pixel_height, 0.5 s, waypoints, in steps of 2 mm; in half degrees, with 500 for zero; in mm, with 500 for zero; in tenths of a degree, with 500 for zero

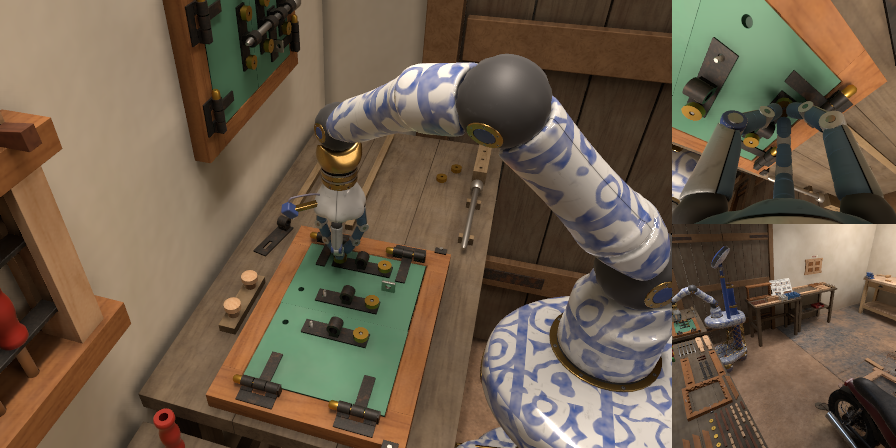R -1 690 770, 0 100 0, 14 0 99, 8, tips 0 -11 147, 11 6 147, -10 6 147. Base. Camera 1557, -1 64 77, 100 1 0

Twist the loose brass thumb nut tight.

R339248433500363501499t500500501i500500500m500499500 B500500500
